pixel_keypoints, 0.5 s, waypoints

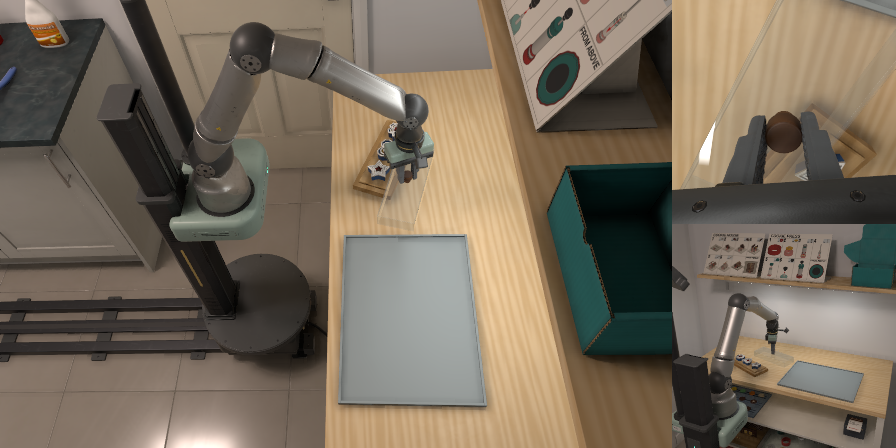R 182 -123 1386, 7 57 82, -95 30 -12, 25. Camera 2087, -7 -57 -82

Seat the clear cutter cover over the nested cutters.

R554317565560364559548369561
